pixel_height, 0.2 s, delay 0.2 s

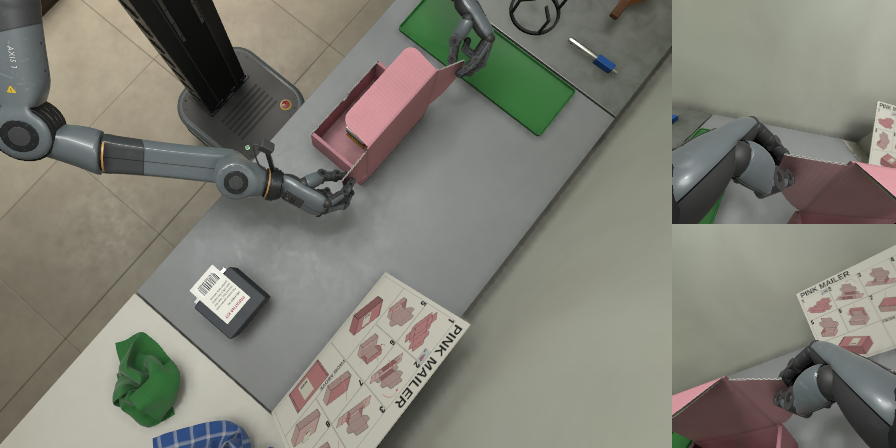R 22 831 204, 74 46 49, 56 0 -83, 3, tips 17 40 124, 24 57 125, 6 62 125, -13 40 67. L 265 831 448, -34 61 -71, -90 0 44, 4, tips 16 -37 123, 24 -53 124, 6 -60 125, -13 -40 64. Base. Camera 1011, 1 99 13, 100 -1 0

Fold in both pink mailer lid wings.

R345180181500515500497t500504498i500494498m500496499r500500495 L455065180500485500496t501495499i500500500m500504498r500500498 B500500500
